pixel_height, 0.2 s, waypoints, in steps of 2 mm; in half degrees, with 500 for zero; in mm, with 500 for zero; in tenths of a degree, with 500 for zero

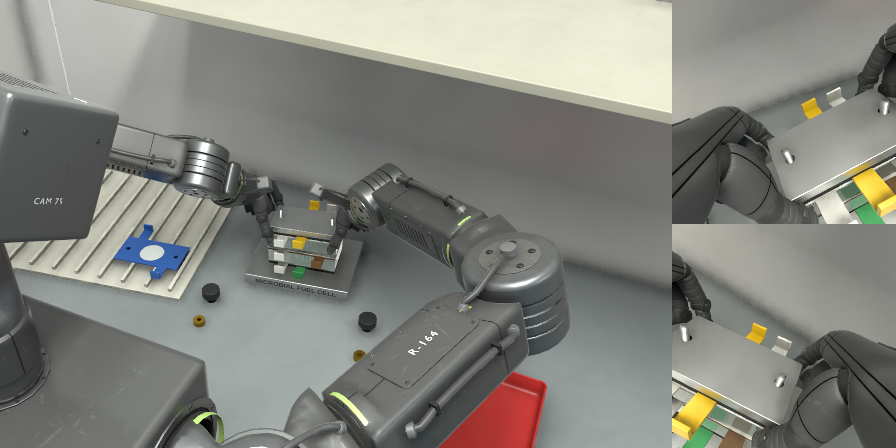R 28 696 853, -36 93 7, 22 1 98, 34, tips 12 8 105, 12 72 105, 5 37 53, -8 35 48, -18 35 43. L -68 698 875, 37 93 -8, -21 0 -98, 36, tips 12 -5 106, 12 -69 105, 5 -38 53, -8 -35 47, -18 -35 43. Base. Camera 1575, 2 62 78, 100 -4 0

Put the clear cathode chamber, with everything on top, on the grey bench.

R335232442500500500485t504539489i505461489m500500500r499500500l500500500 L275221442500500500485t503466494i505537487m500500500r500501501l500500500 B500500500
